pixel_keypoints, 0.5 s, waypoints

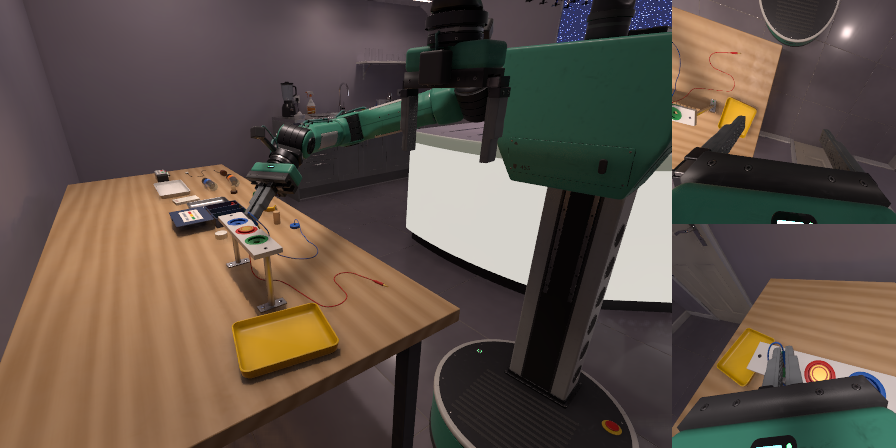R -172 -23 713, -37 82 -43, -86 -13 50, 5. L 145 -103 456, 3 93 37, 63 27 -72, 110. Camera 432, -3 -93 -37

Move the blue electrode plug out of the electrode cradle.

R444430468416493465409491462 L616233500654392500569376500
